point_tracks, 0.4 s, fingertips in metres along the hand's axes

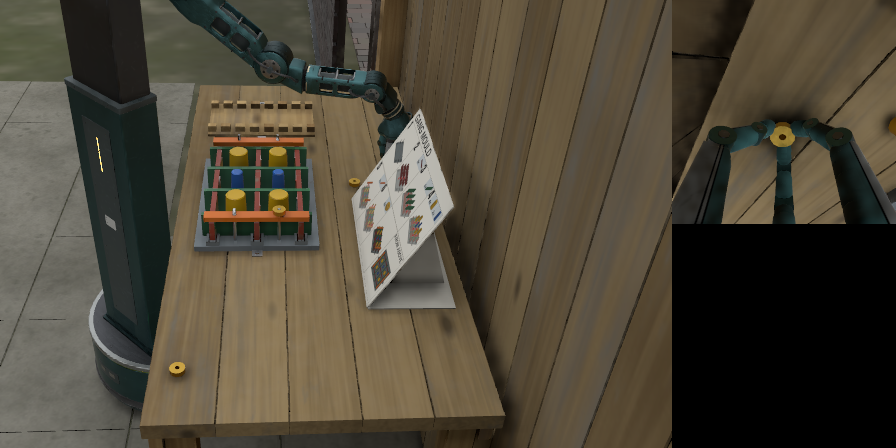R 156 -168 2041, -5 81 58, -99 4 -13, 22, tips 0 -20 152, 15 9 152, -17 10 152. Base. Camera 1054, 5 -81 -58
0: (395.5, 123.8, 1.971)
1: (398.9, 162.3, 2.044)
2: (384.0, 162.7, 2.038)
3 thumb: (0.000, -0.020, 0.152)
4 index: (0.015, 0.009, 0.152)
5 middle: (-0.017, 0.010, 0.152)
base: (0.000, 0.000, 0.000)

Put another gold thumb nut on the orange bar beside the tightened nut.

0: (395.9, 120.2, 1.966)
1: (396.7, 159.0, 2.037)
2: (387.0, 159.3, 2.033)
3 thumb: (0.000, 0.003, 0.139)
4 index: (-0.014, -0.008, 0.131)
5 middle: (0.011, -0.006, 0.132)
